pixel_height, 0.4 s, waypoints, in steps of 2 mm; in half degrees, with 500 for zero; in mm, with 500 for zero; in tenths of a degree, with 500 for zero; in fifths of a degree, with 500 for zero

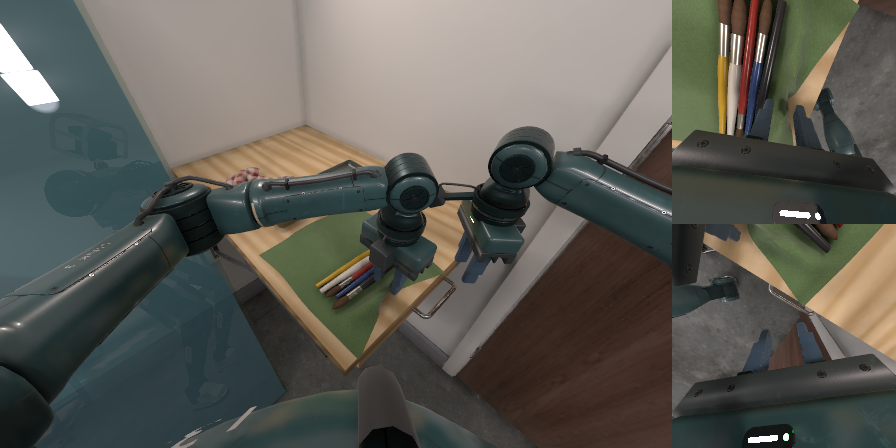R 229 363 294, 1 100 0, 8 0 100, 36. L 94 395 286, 0 100 0, 67 0 -74, 29. Base. Head 8 42. Camera 1250, 0 67 74, 100 0 0

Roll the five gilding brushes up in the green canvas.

R450258443500465500500 L382279439500500500504 B500500500
